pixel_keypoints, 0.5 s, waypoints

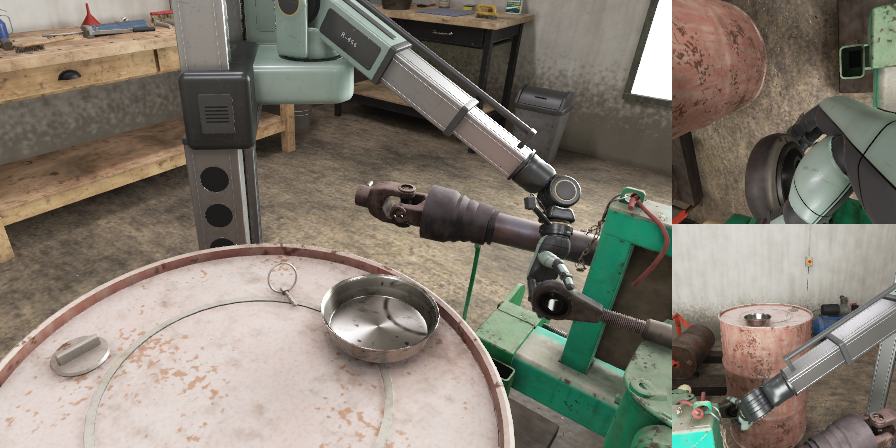R 436 149 990, 2 67 -74, -30 71 63, 75, tips 16 3 124, 21 93 125, 4 93 125, -12 87 122. Camera 1313, 1 -87 -50

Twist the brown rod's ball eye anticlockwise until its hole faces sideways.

R698545501734582494700636507t500487499i500510500m500511500r500514500
